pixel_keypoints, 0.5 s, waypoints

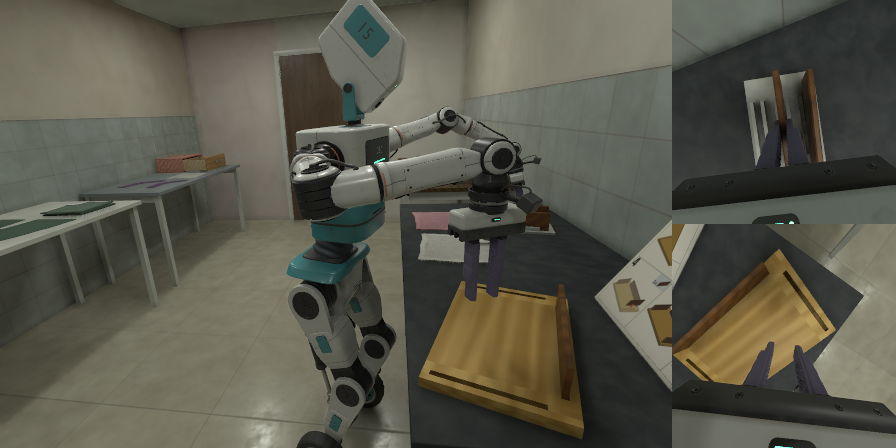R 282 130 677, 6 95 30, -97 12 -21, 36. L 782 -57 1461, 29 94 19, -37 30 -88, 10. Base. Camera 1321, -5 -95 -30

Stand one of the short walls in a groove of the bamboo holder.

R648511500 L674413492680456496679455489
